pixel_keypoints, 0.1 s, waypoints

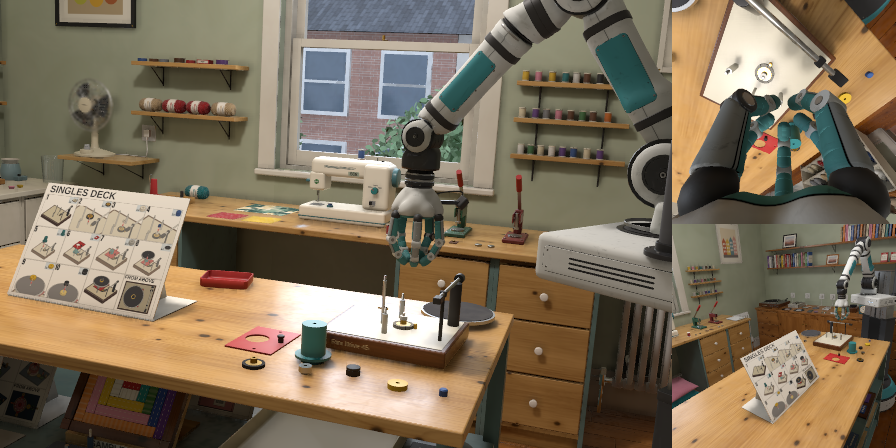R 162 70 1568, -5 98 17, -64 9 -76, 26, tips 0 -21 147, 20 -6 147, 12 17 146, -12 17 147, -20 -6 146. Base. Camera 538, 5 -98 -17

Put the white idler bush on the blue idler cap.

R573478529574558528564562532t500500500i500500500m500500500r500500500l499499500 B500499500
